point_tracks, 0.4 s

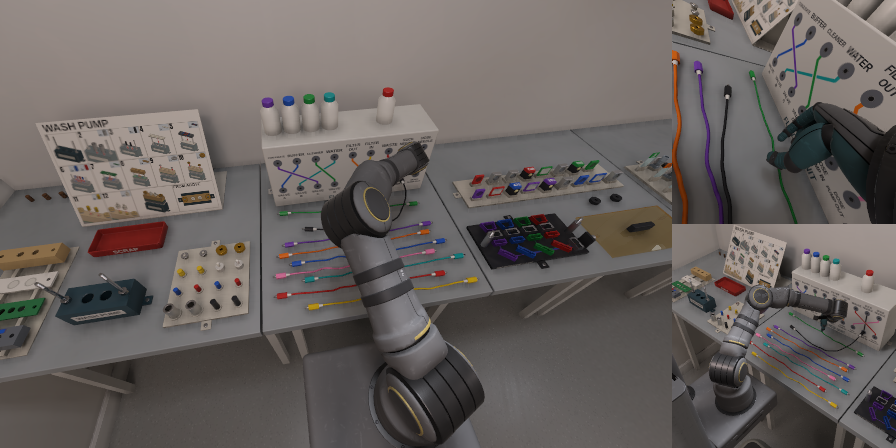R 68 -68 823, -13 73 68, -76 -51 40, 11, tips 13 23 104, 13 56 106, 5 36 62. Base. Head -10 51. Camera 674, 0 -63 -78
0: (366.5, 164.9, 0.742)
1: (362.1, 202.5, 0.817)
2: (353.9, 197.5, 0.829)
3: (0.013, 0.023, 0.104)
4: (0.013, 0.056, 0.106)
5: (0.005, 0.036, 0.062)
base: (0.000, 0.000, 0.000)
head: (-0.174, 0.889)

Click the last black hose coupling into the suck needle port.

0: (361.2, 175.6, 0.746)
1: (343.5, 211.9, 0.805)
2: (338.7, 204.7, 0.822)
3: (0.012, 0.023, 0.104)
4: (0.013, 0.056, 0.105)
5: (0.005, 0.037, 0.062)
